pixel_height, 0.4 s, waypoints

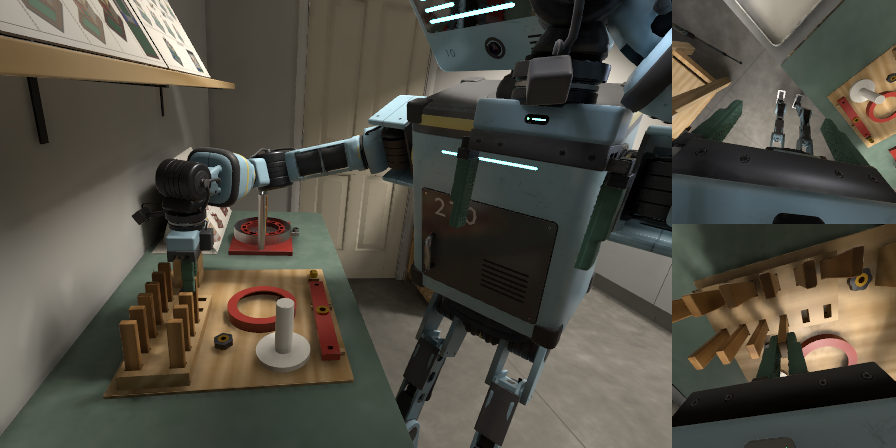R -258 369 619, 0 100 -1, -16 1 99, 11. L 186 110 324, 0 100 0, -69 0 72, 110. Base. Camera 494, 3 34 94, 100 -8 0

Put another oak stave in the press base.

R194256168500503500489 L515232384
